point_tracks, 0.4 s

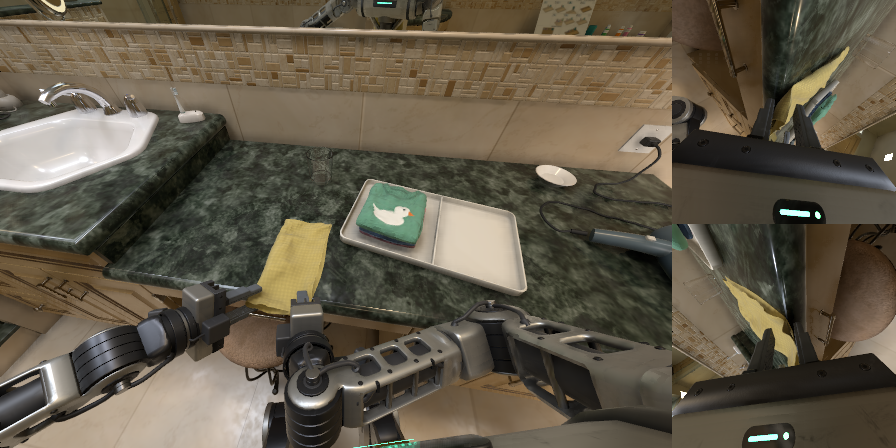R -66 159 456, -20 -20 96, -3 98 20, 28. L -165 148 463, 56 -10 82, 15 -97 -21, 28. Base. Head -6 48. Camera 462, 0 -67 -74
0: (306.2, 347.5, 0.341)
1: (301.3, 292.6, 0.451)
2: (301.2, 314.7, 0.461)
10: (187.7, 324.8, 0.364)
11: (253.5, 286.3, 0.458)
12: (251.8, 307.7, 0.468)
base: (0.000, 0.000, 0.000)
head: (-0.104, 0.836)

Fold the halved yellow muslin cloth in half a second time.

0: (306.2, 351.5, 0.341)
1: (301.3, 298.2, 0.453)
2: (301.2, 315.4, 0.460)
10: (187.5, 328.7, 0.365)
11: (253.0, 291.9, 0.460)
12: (251.7, 308.5, 0.468)
base: (0.000, 0.000, -0.001)
